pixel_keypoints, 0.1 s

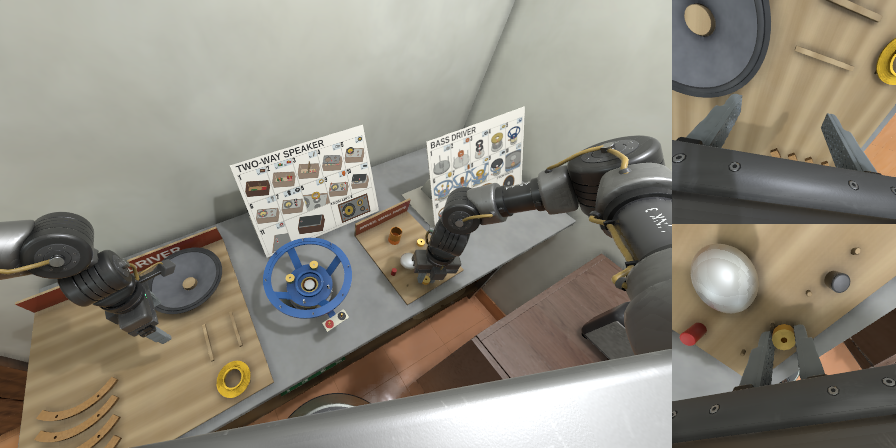R 262 158 807, 0 62 79, 100 1 -1, 23. L -402 217 632, 0 61 79, 55 66 -51, 88. Base. Camera 764, 0 -61 -79

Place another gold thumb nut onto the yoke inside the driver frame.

R601538466585572470592573470 L293609500329672500318613500 B500500500
